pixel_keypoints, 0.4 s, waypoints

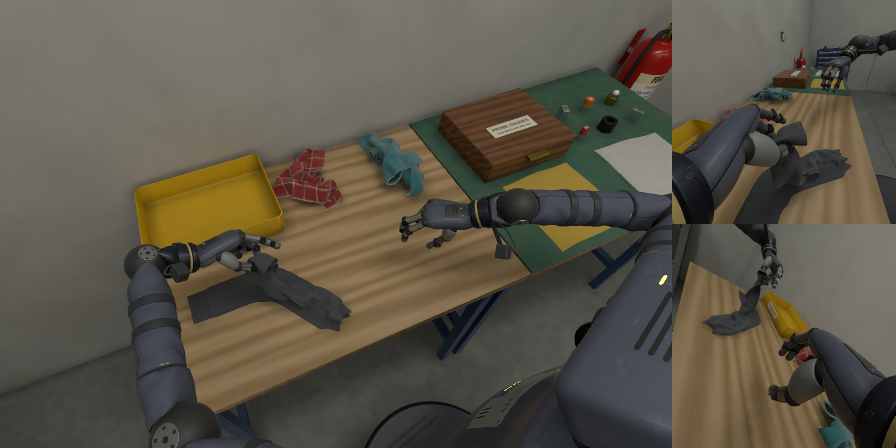R 190 36 876, -35 49 80, -92 -36 -19, 50, tips 15 15 125, 24 79 126, 6 80 125, -10 40 66, -21 39 60. L -162 88 816, 65 52 55, -47 85 -24, 8, tips 22 -46 122, 23 -99 126, 5 -41 122, -10 -43 57, -22 -42 52. Base. Camera 875, -1 -59 -81

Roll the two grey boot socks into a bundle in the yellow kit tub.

R612482500595531501567513499t500500500i500500500m500500500r500501500l500499500 L396495469431558473443540469t493501500m501498501r500500500l501500499 B500500500
